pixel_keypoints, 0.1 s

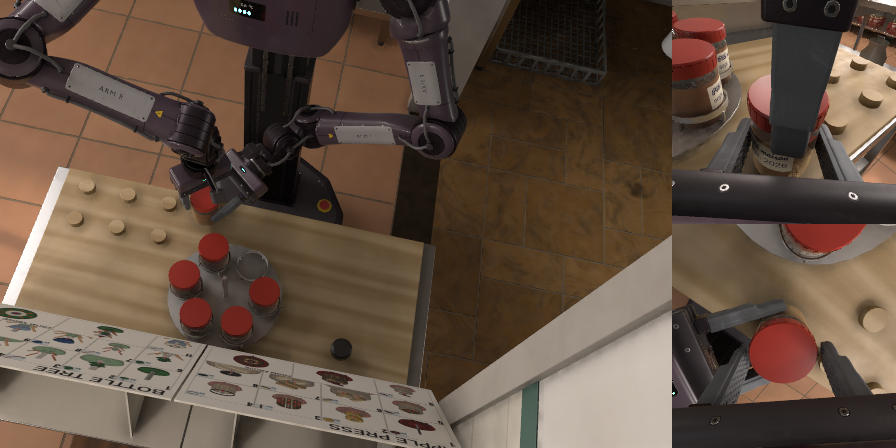R -272 -59 1391, -13 43 89, -84 44 -33, 68. L -271 -39 1428, -76 65 -4, -64 -73 26, 57. Base. Camera 2227, 13 -42 -90

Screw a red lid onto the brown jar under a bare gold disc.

R364412499379432503355479496 L414416500363456499380488501
